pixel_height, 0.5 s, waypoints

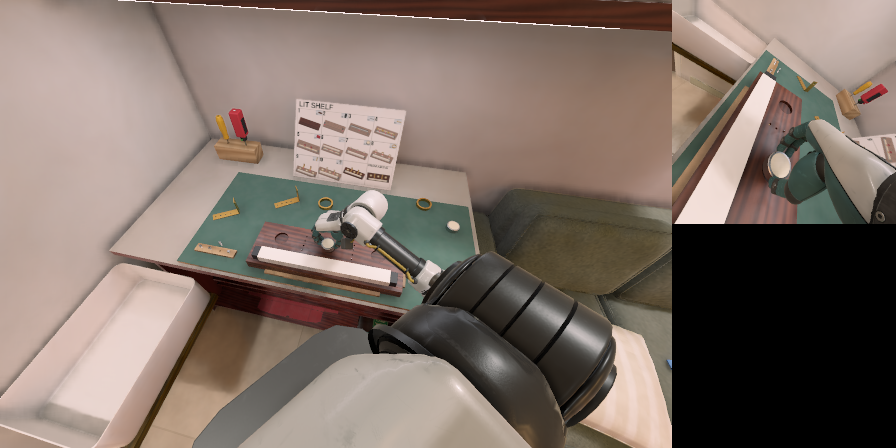R -24 635 417, -2 100 1, -92 -2 38, 35, tips 16 21 124, 24 71 125, 6 71 125, -10 43 56, -22 42 51. Base. Head -38 52. Camera 711, 0 79 61, 100 0 0

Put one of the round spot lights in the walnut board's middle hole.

R328242073501499500486t501512498i498495499m500495499r500500500l500500500 B500500500 E500500
